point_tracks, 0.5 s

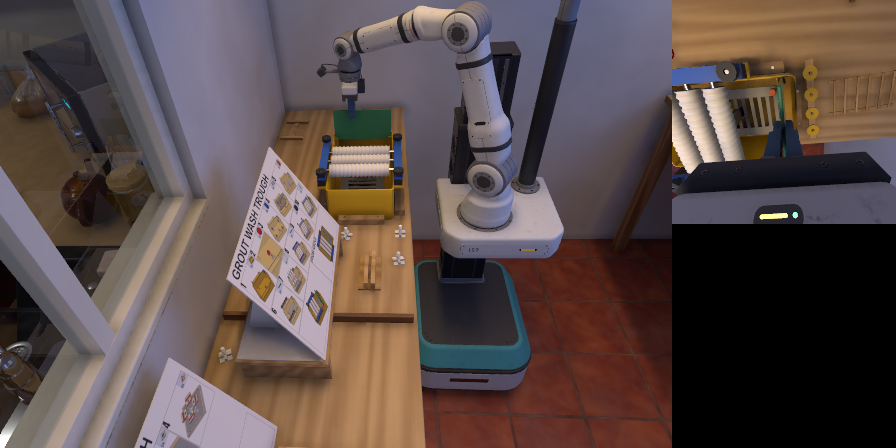R 52 -359 1516, 8 73 68, 7 -68 73, 4. Base. Camera 964, -8 -74 -67
0: (348.9, 77.8, 1.435)
1: (350.9, 114.5, 1.507)
2: (351.2, 110.7, 1.525)
base: (0.000, 0.000, 0.000)

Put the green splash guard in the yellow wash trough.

0: (349.5, 82.5, 1.445)
1: (351.3, 118.4, 1.519)
2: (351.5, 115.2, 1.534)
